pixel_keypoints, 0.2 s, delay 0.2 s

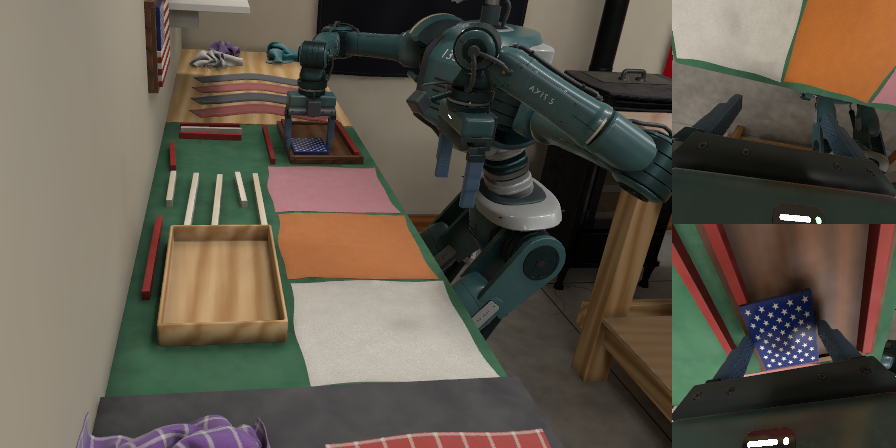R -66 -197 1571, -8 90 43, 98 -2 21, 89. L 183 -62 1008, -8 90 43, -16 -44 88, 110. Base. Camera 535, 8 -90 -43

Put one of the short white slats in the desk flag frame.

R475302499449375498496376500
